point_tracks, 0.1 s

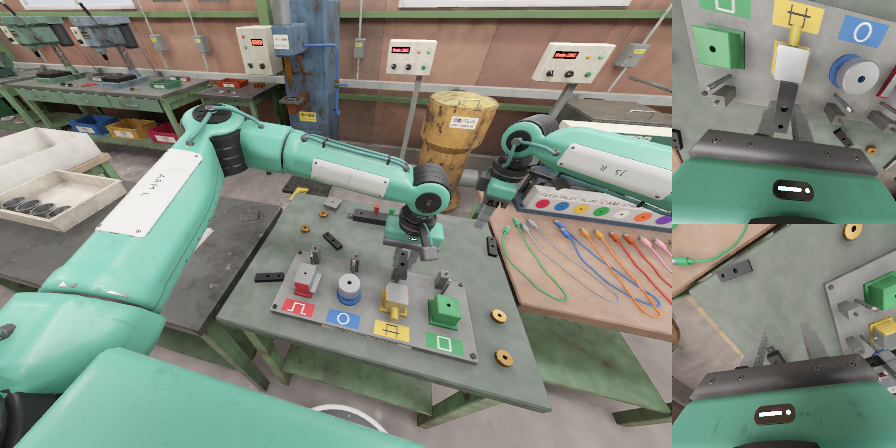R 376 -20 582, -1 72 69, -50 60 -63, 51. L 159 91 532, 0 73 69, -97 -16 18, 22. Base. Camera 559, 0 -73 -69
0: (504.1, 175.0, 0.499)
1: (480.9, 207.7, 0.604)
2: (478.5, 223.5, 0.559)
10: (413.7, 224.9, 0.450)
11: (392.7, 259.7, 0.536)
12: (410.9, 263.1, 0.529)
base: (0.000, 0.000, 0.000)

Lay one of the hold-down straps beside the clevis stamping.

0: (504.1, 174.9, 0.499)
1: (480.9, 207.7, 0.604)
2: (478.5, 223.5, 0.559)
10: (413.0, 226.0, 0.452)
11: (396.9, 261.4, 0.536)
12: (405.5, 263.0, 0.532)
